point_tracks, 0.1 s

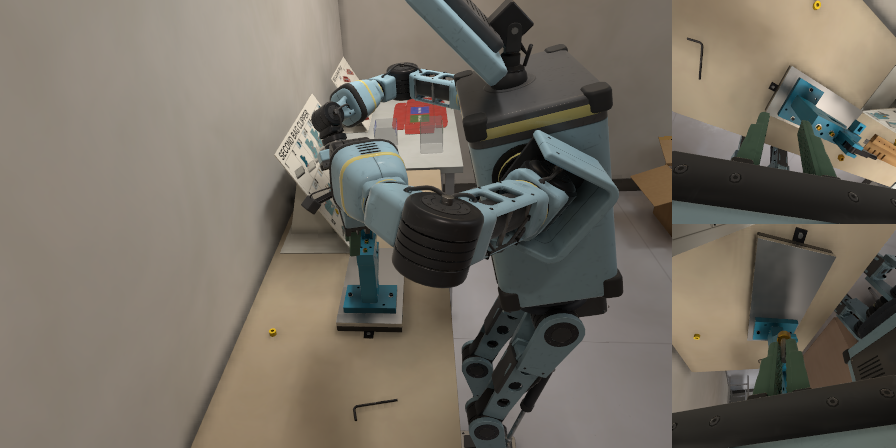R 38 -92 1335, 29 96 -2, 94 -28 20, 7. L 34 39 1004, 3 74 67, -18 -66 73, 34. Base. Camera 851, -11 -85 -52
0: (336.0, 147.3, 1.337)
1: (344.2, 190.6, 1.332)
2: (353.4, 187.9, 1.338)
10: (351.3, 196.6, 0.923)
11: (349.0, 233.0, 1.024)
12: (354.3, 251.1, 0.984)
base: (0.000, 0.000, 0.000)

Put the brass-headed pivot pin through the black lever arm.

0: (339.5, 137.5, 1.356)
1: (351.3, 177.1, 1.327)
2: (358.3, 174.4, 1.326)
10: (357.9, 185.4, 0.960)
11: (356.1, 217.3, 1.066)
12: (355.5, 236.0, 1.030)
